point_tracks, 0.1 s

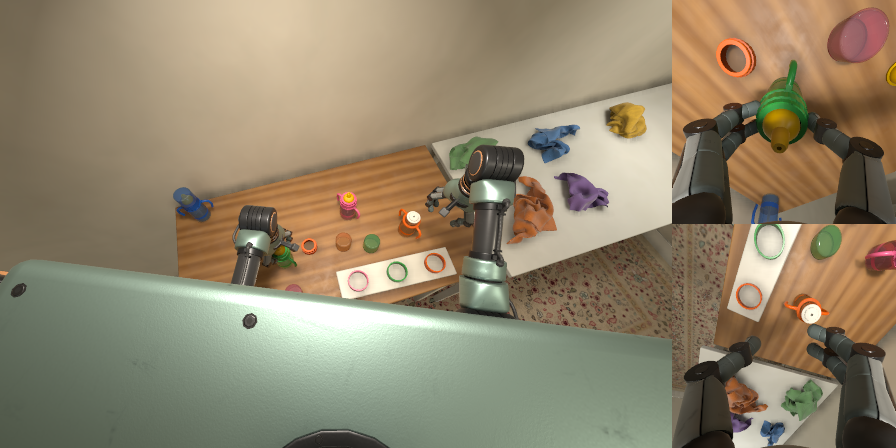R 295 -27 704, -1 36 93, -69 -68 25, 51, tips 0 -35 145, 12 33 146, -12 34 146. L -177 86 810, 0 40 92, -41 84 -36, 46, tips 0 31 144, 12 -32 145, -12 -32 145. Base. Camera 875, 0 -43 -90
0: (464.2, 192.4, 0.592)
1: (453.7, 221.9, 0.695)
2: (433.0, 204.4, 0.713)
3: (0.000, -0.035, 0.145)
4: (0.012, 0.033, 0.146)
5: (-0.012, 0.034, 0.146)
10: (269.5, 237.1, 0.700)
11: (273.3, 259.8, 0.798)
12: (283.6, 241.4, 0.822)
13: (0.000, 0.031, 0.144)
14: (0.012, -0.032, 0.145)
15: (-0.012, -0.032, 0.145)
base: (0.000, 0.000, 0.000)

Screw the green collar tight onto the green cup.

0: (463.7, 191.6, 0.593)
1: (453.4, 221.4, 0.696)
2: (432.5, 203.8, 0.714)
4: (0.012, 0.034, 0.146)
10: (270.5, 240.4, 0.716)
11: (272.1, 258.5, 0.819)
12: (285.9, 249.5, 0.831)
13: (0.000, -0.007, 0.129)
14: (0.012, -0.001, 0.136)
15: (-0.012, 0.000, 0.136)
